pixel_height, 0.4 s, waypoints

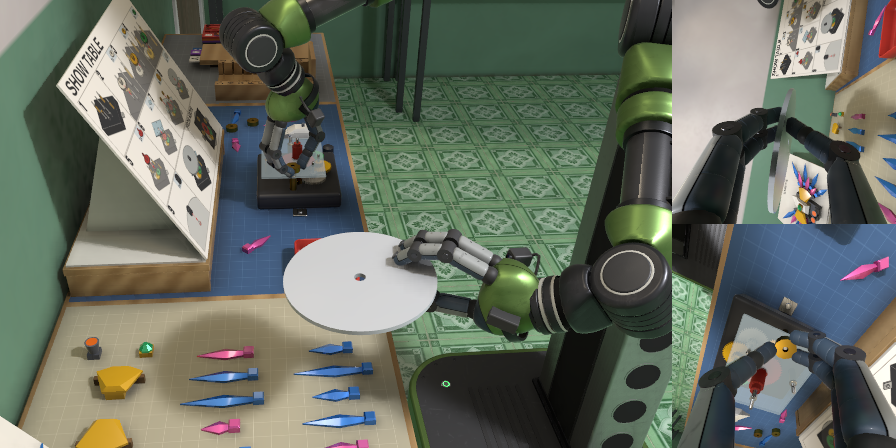R -60 546 997, -1 100 0, -80 0 -60, 14, tips 0 -16 144, 12 15 146, -12 15 145. L 89 448 602, -91 -17 37, -16 98 7, 0, tips 0 9 144, 12 -7 146, -12 -6 146. Base. Camera 625, 1 56 83, 100 -2 0

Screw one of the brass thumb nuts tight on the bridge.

R293161083499475499506t500496500i500503500m500503500 L407258177500500500500t500475485i500527483m500522488 B500500500
